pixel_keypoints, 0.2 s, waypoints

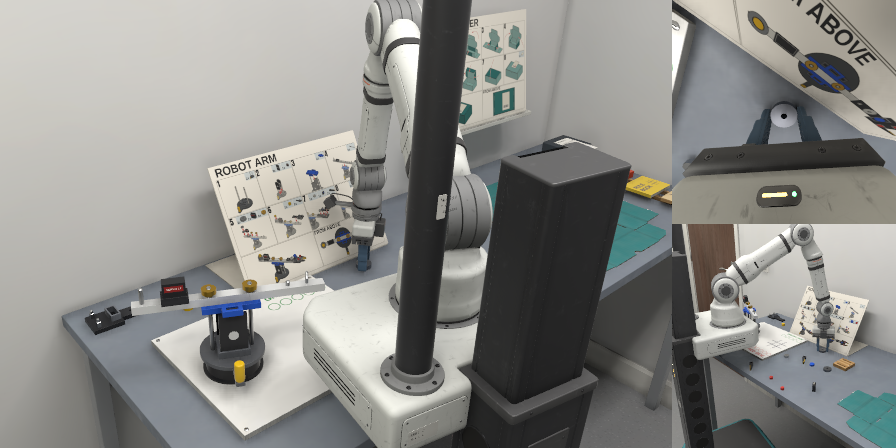R 66 89 1619, -2 89 45, 18 -44 88, 37. Base. Camera 827, 2 -89 -45

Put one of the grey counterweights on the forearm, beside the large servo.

R529476493526547503526541483 B500500500
